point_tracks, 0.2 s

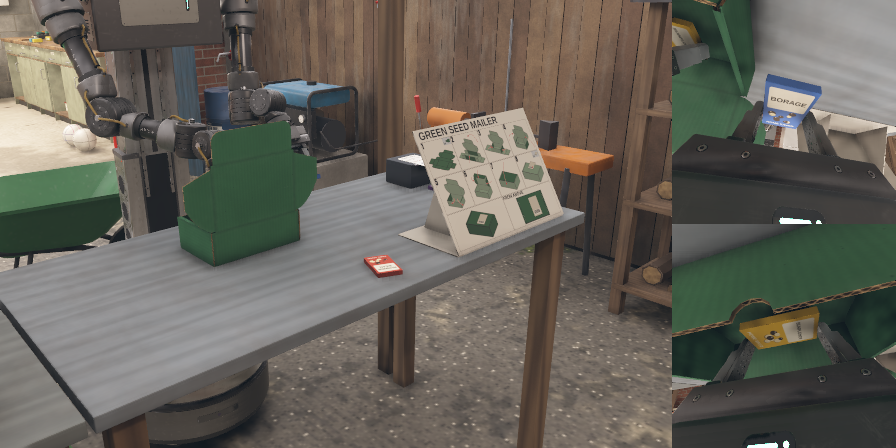R -221 3 1534, 36 93 -10, 77 -23 60, 88. L -88 -128 1632, 42 89 -19, 77 -23 60, 54. Base. Camera 574, -2 -94 -34
0: (224.2, 177.7, 1.546)
1: (221.8, 229.7, 1.502)
2: (260.6, 219.0, 1.566)
10: (281.0, 131.6, 1.655)
11: (311.9, 169.7, 1.654)
12: (288.4, 175.2, 1.610)
base: (0.000, 0.000, 0.000)

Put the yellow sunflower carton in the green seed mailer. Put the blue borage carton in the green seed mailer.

0: (225.5, 187.2, 1.551)
1: (224.0, 239.5, 1.511)
2: (260.4, 228.8, 1.572)
10: (280.9, 131.4, 1.655)
11: (311.1, 169.7, 1.653)
12: (289.0, 174.8, 1.611)
